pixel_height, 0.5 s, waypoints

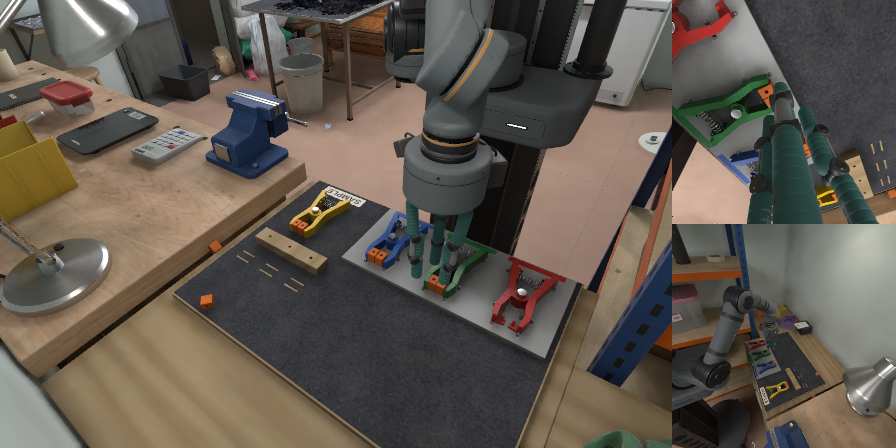R 113 446 413, 0 100 0, -36 0 -93, 31. Base. Camera 529, -4 65 76, 100 7 0

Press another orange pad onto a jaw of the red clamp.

R342266089499567500502 B500500500
